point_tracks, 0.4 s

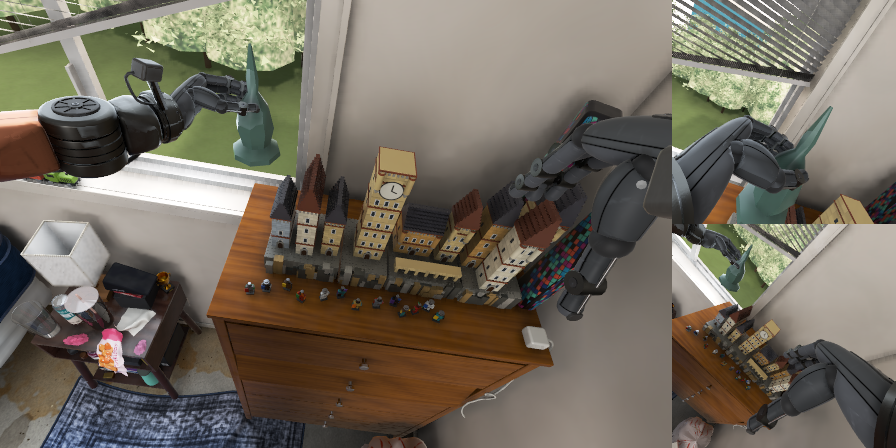R 144 9 228, -14 64 76, 9 -76 65, 81, tips 13 -10 103, 18 89 104, 3 90 105, -11 90 102. L -131 -189 500, 91 -2 40, 27 76 -59, 30, tips 13 -14 105, 17 -55 105, 3 -58 105, -10 -60 102. Camera 701, 14 -64 -76
0: (726.6, 58.9, 0.137)
1: (573.0, 303.2, 0.195)
2: (525.1, 185.8, 0.260)
3: (0.013, -0.010, 0.103)
4: (0.018, 0.089, 0.104)
5: (0.003, 0.090, 0.105)
6: (-0.011, 0.090, 0.102)
10: (157.6, 85.3, 0.451)
11: (250.0, 106.4, 0.485)
12: (246.0, 88.4, 0.514)
13: (0.013, -0.014, 0.105)
14: (0.017, -0.055, 0.105)
15: (0.003, -0.058, 0.105)
16: (-0.010, -0.060, 0.102)

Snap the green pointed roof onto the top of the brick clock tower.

0: (727.3, 58.4, 0.137)
1: (573.6, 302.6, 0.195)
2: (525.4, 185.5, 0.260)
10: (226.8, 70.4, 0.444)
11: (314.4, 90.1, 0.482)
12: (308.8, 77.7, 0.503)
13: (0.014, -0.032, 0.101)
14: (0.017, -0.044, 0.102)
15: (0.004, -0.051, 0.103)
16: (-0.010, -0.059, 0.102)
